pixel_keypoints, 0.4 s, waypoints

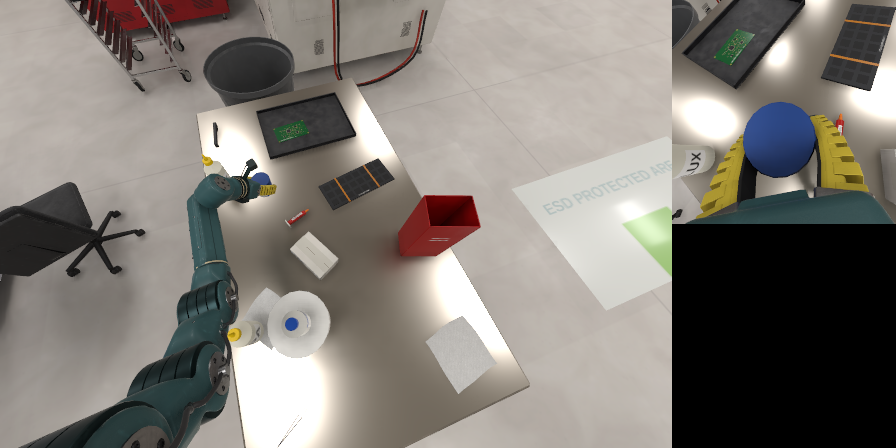R -257 -140 802, 25 -23 94, 92 37 -15, 59. Base. Camera 860, 0 -40 -92

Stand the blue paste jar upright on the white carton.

R428490478446477478459494469 B500500500
